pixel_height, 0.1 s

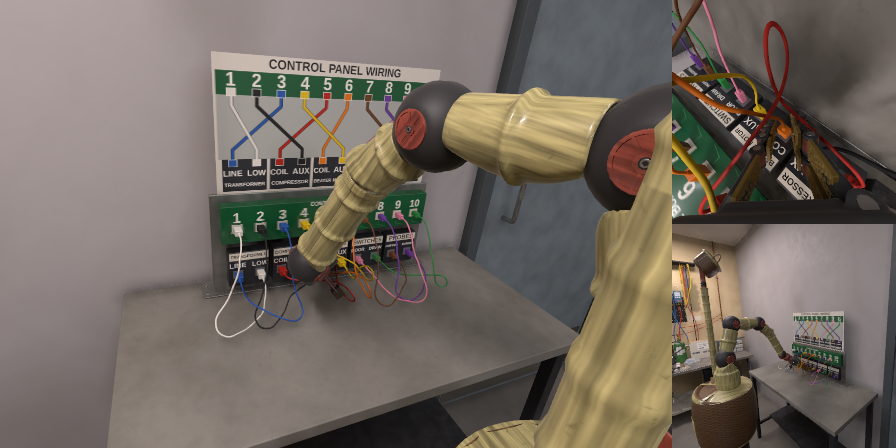R 14 538 923, 15 53 84, -68 67 -30, 22. Base. Camera 612, 3 40 92, 100 -8 0

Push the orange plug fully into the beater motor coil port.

R324267075500500500478 B500500500
